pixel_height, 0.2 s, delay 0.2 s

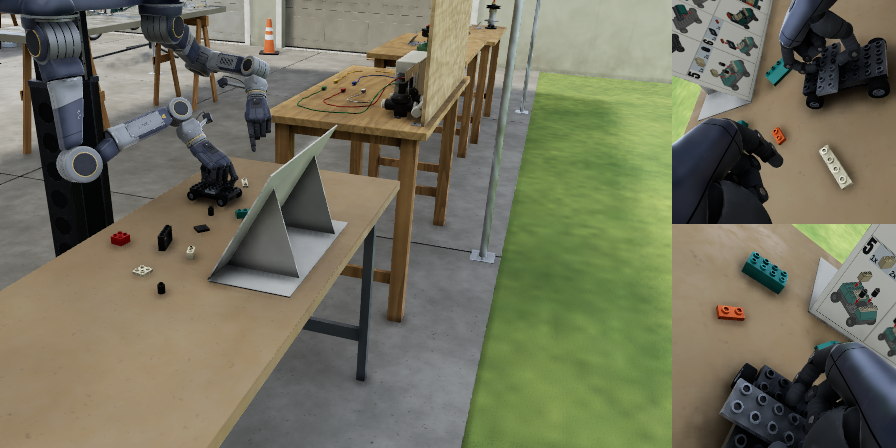R -309 646 1703, 0 100 4, 91 1 -41, 19, tips 16 23 107, 17 69 108, 6 45 63, -10 43 56, -22 42 51. L -235 572 1902, 0 100 0, -16 0 99, 53, tips 15 0 124, 15 -93 125, 6 -43 74, -10 -40 66, -22 -39 60. Base. Camera 684, 1 40 92, 100 -4 0

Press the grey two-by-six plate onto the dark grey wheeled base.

R218184046500500500503t500497500i500502500m500501508r500499504l500499503 L252142112500500500501t500500500i500500500m500500500r500500500l500500500 B500500500
